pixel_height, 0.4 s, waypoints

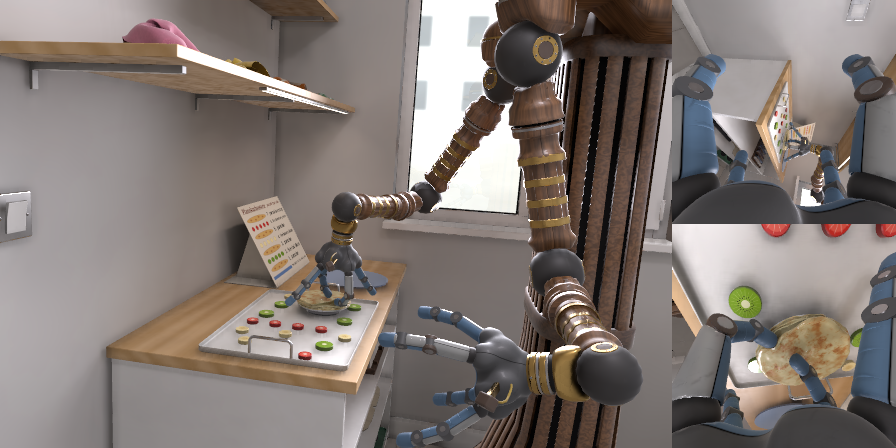R 14 463 1523, -9 99 13, -52 -16 84, 32, tips 0 -26 163, 141 0 162, 0 25 163, -140 0 162. L 152 369 842, -83 25 49, -51 -67 -53, 195, tips 0 110 179, 110 0 179, 0 -110 179, -110 0 179. Base. Camera 512, 1 16 99, 100 -5 0

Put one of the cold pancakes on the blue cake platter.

R332300047497500498492t500504500i504500496m500496500r495500495 L416371142500499500500m500500500 B499500500
